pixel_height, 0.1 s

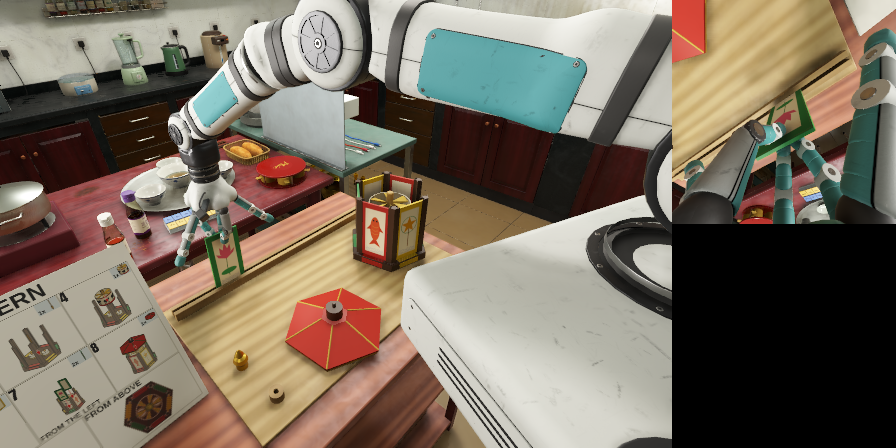R -277 483 675, 0 100 0, -70 0 72, 4, tips 0 -10 147, 111 -36 130, 7 8 148, -6 7 148, -110 -36 132. Base. Camera 642, -2 56 83, 100 3 0

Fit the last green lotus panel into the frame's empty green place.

R218225188500500500496t500505498i494502505m497498497r504495497l503501503 B500500500
